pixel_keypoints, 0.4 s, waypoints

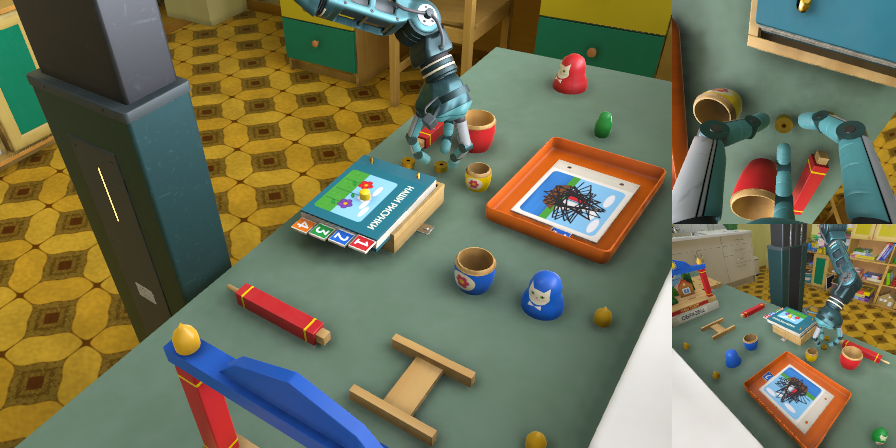R 196 -129 1143, 7 78 63, -61 -47 64, 40, tips 0 -28 152, 25 14 152, -25 14 152. Base. Camera 670, -7 -78 -63

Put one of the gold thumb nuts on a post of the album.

R606327516616421513591400516i500500500m500500500
